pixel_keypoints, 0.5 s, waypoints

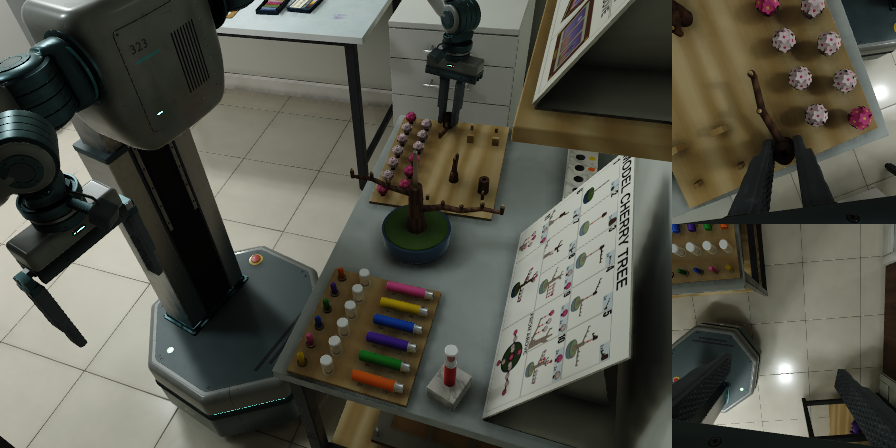R -305 105 766, 11 70 71, -55 63 -54, 128. L 285 -266 1400, 2 77 64, -83 -35 45, 23. Camera 868, -11 -70 -71

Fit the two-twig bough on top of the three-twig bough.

R244524500320558500238670500 L607241359597318363605322369
